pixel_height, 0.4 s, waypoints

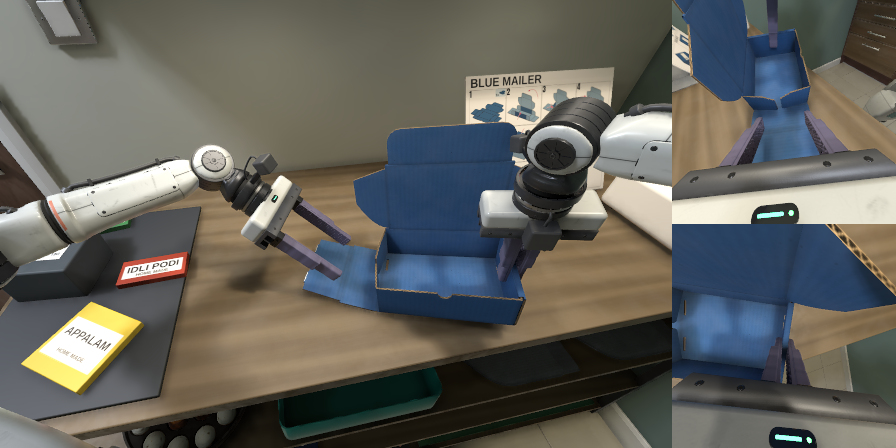R 287 390 314, 19 97 11, 96 -17 -22, 8. L 4 409 371, 78 59 -18, -22 0 -98, 76. Base. Head 20 42. Camera 473, 0 67 74, 100 0 0

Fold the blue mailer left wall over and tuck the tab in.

R508286047505500519492 L292263073501501504506 B500500500
